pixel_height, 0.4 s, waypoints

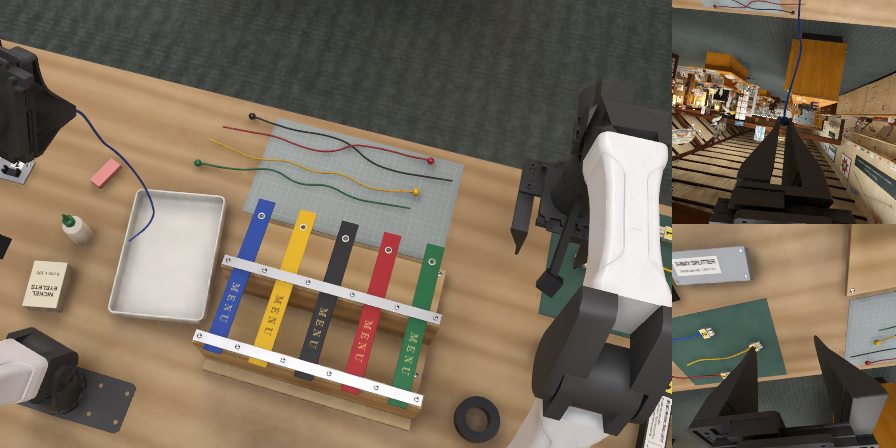R 288 801 307, 2 100 0, -96 2 27, 75. L -268 538 357, 40 49 77, -89 0 46, 10. Camera 917, 1 92 40, 100 -1 0

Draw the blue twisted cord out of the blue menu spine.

R547254116 L070125353492500504490
